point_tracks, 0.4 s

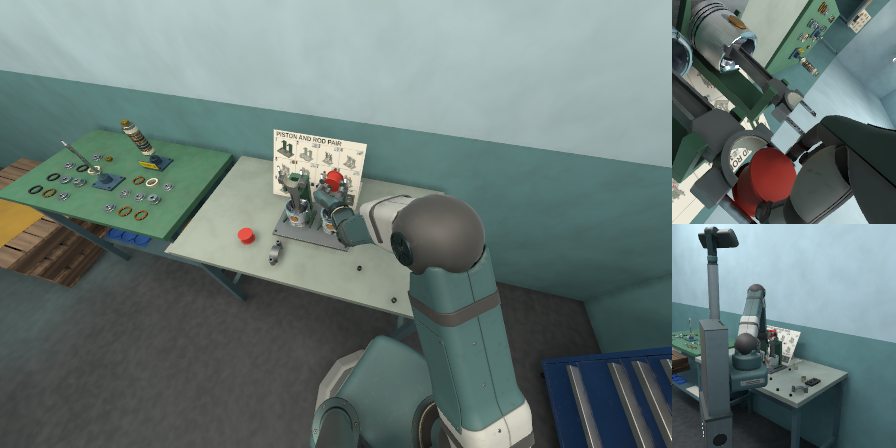R -14 -144 769, 26 -77 59, -96 -18 20, 29, tips 15 16 124, 15 75 125, 6 45 62. Base. Head 40 55. Camera 841, 0 -57 -82
0: (320.5, 206.3, 0.699)
1: (337.9, 182.0, 0.764)
2: (324.1, 180.0, 0.774)
3: (0.015, 0.016, 0.124)
4: (0.015, 0.075, 0.125)
5: (0.006, 0.045, 0.062)
base: (0.000, 0.000, 0.000)
head: (0.699, 0.961)

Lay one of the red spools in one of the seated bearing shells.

0: (320.5, 207.4, 0.704)
1: (335.6, 183.0, 0.771)
2: (326.2, 181.5, 0.778)
3: (0.016, 0.029, 0.122)
4: (0.016, 0.063, 0.123)
